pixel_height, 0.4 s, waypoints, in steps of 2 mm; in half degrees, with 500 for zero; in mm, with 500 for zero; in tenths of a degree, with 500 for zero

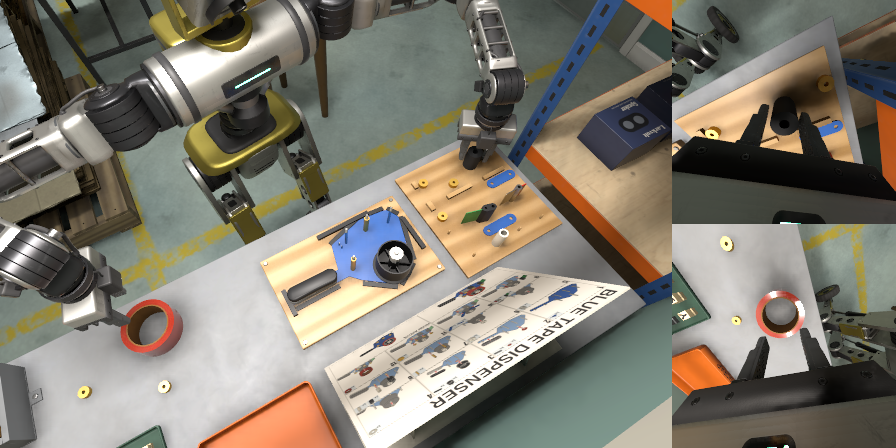R -393 655 187, 0 100 0, -36 0 93, 44. L 298 763 571, 0 100 0, 99 0 -16, 42. Base. Camera 1659, -3 89 46, 100 3 0

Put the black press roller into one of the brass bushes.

R118305502 L474152451500500500485 B500500500
